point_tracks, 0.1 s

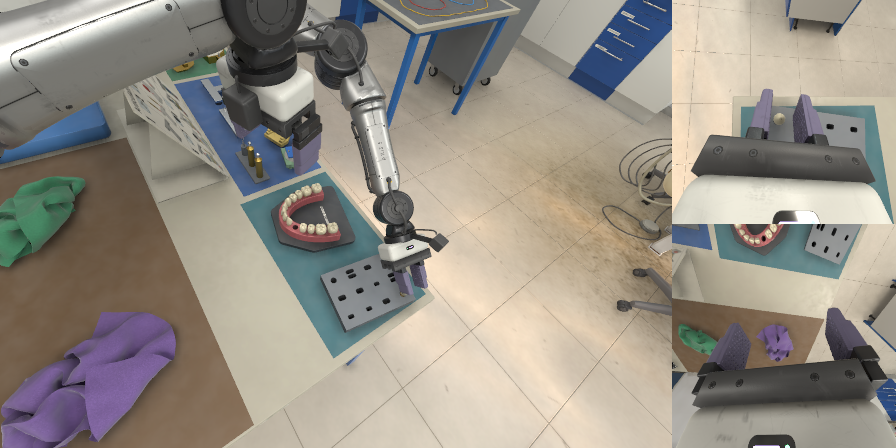R -79 -110 401, -5 51 86, 80 53 -28, 94. L 167 132 661, 27 96 8, -89 28 -35, 28. Base. Camera 676, 13 -56 -82
0: (259.8, 48.9, 0.298)
1: (244.1, 121.1, 0.417)
2: (308.4, 160.7, 0.385)
10: (397.7, 231.0, 0.651)
11: (402.7, 287.7, 0.653)
12: (420.7, 279.8, 0.670)
base: (0.000, 0.000, 0.000)

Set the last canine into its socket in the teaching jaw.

0: (259.7, 49.0, 0.298)
1: (244.0, 121.2, 0.417)
2: (308.3, 160.7, 0.385)
10: (395.5, 234.5, 0.665)
11: (400.0, 290.1, 0.667)
12: (417.7, 282.5, 0.683)
